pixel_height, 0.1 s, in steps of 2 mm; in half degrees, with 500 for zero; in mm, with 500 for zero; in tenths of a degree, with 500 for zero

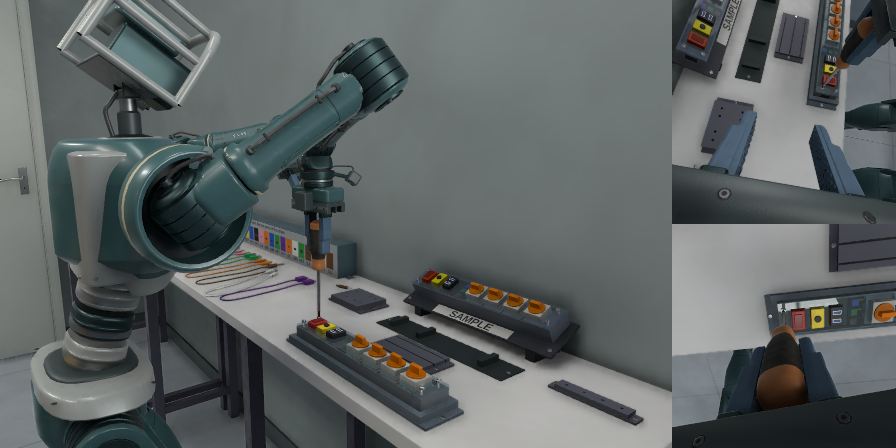R -38 238 1030, 0 100 0, 67 0 -74, 29. L -56 166 1231, 37 75 -55, -83 0 -56, 50. Base. Camera 1288, 0 18 98, 100 1 0

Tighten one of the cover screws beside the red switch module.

R318247523500559499471 L312196561 B500500500
